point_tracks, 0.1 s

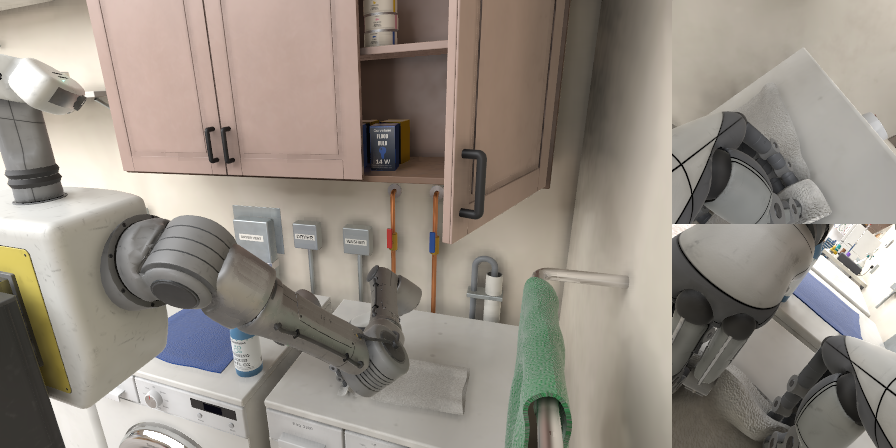R 70 370 1182, 1 94 34, -95 -10 31, 6, tips 15 27 134, 24 49 134, 6 49 134, -11 51 131. L 37 407 1080, 11 94 31, -97 3 25, 10, tips 16 -37 134, 25 -62 134, 7 -64 136, -11 -59 131. Camera 754, -5 -95 -32
0: (360.5, 317.7, 1.141)
1: (364.4, 355.5, 1.178)
2: (355.4, 353.6, 1.186)
3: (0.015, 0.027, 0.134)
4: (0.024, 0.049, 0.134)
5: (0.006, 0.049, 0.134)
6: (-0.011, 0.051, 0.131)
10: (344.8, 341.5, 1.042)
11: (343.9, 381.1, 1.083)
12: (355.2, 381.9, 1.076)
13: (0.016, -0.037, 0.134)
14: (0.025, -0.062, 0.134)
15: (0.007, -0.064, 0.136)
16: (-0.011, -0.059, 0.131)

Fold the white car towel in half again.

0: (360.0, 317.2, 1.141)
1: (362.6, 354.8, 1.179)
2: (355.8, 353.4, 1.185)
3: (0.018, 0.052, 0.127)
4: (0.021, 0.040, 0.130)
5: (0.006, 0.045, 0.132)
10: (344.1, 341.2, 1.042)
11: (344.9, 381.0, 1.082)
12: (352.5, 381.5, 1.077)
13: (0.018, -0.056, 0.126)
14: (0.023, -0.053, 0.131)
15: (0.006, -0.056, 0.133)
16: (-0.011, -0.056, 0.130)
